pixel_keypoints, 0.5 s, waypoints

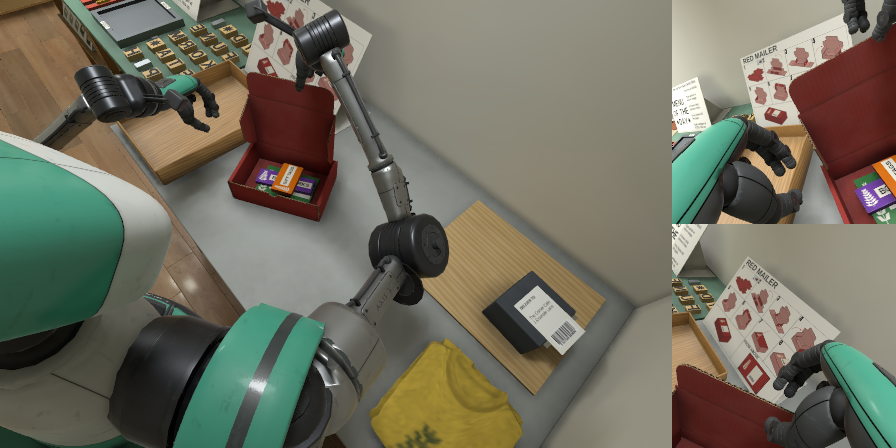R -66 -297 696, -31 31 90, 28 -87 40, 28, tips 15 25 124, 23 68 125, 6 68 125, -10 40 66, -21 39 59. L -269 -219 716, 20 35 92, -23 92 -30, 21, tips 15 -29 125, 24 -65 126, 7 -65 126, -10 -40 66, -21 -39 60. Base. Camera 734, 4 -52 -85

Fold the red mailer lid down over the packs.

R477231545458312538467284540t500500500i500500500m500500500r500500500l500500501 L303249452348328463355297459t499500500i500500500m500500500r500500500l500500500 B500500500
